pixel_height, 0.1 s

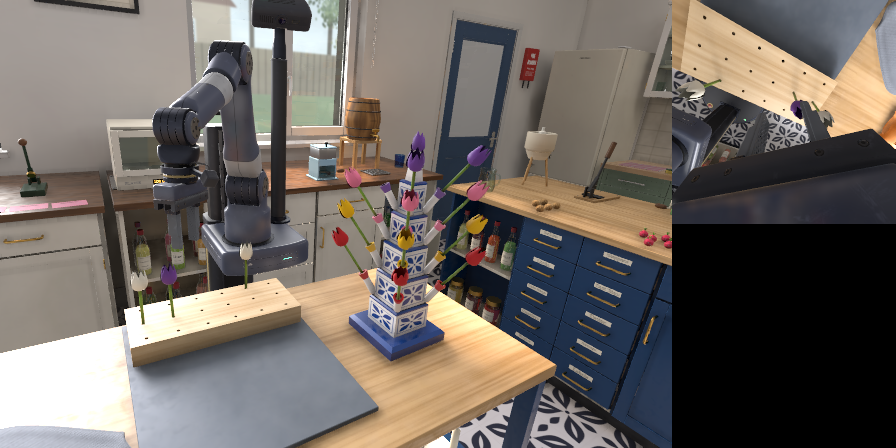R -292 318 757, 2 100 -4, -26 -3 -96, 45. Base. Camera 553, 2 34 94, 100 -5 0

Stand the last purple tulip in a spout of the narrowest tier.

R169251210504494501500 B500500500
